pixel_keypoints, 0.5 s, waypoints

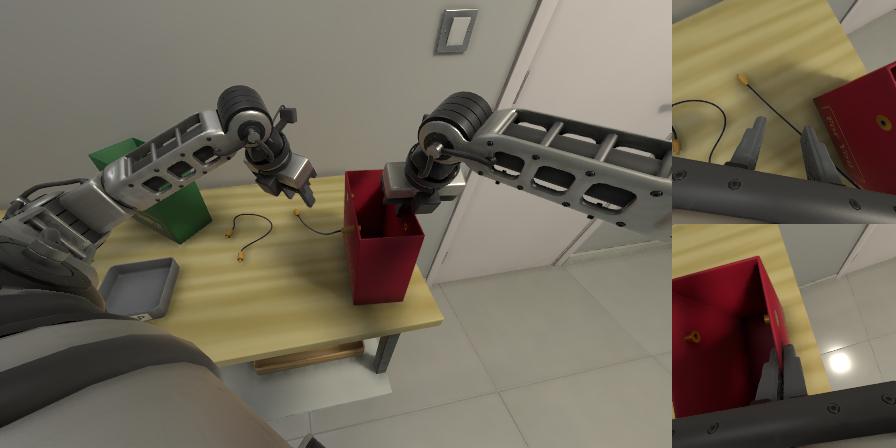R 124 -26 486, -4 38 92, 100 -6 6, 3. L -74 -56 534, 23 41 88, 85 36 -39, 40. Base. Head 33 44. Camera 474, 0 -73 -69

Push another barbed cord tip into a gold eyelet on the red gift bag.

R588424500561478501570477500 L451402641471448647446450601 B500500500 E500500
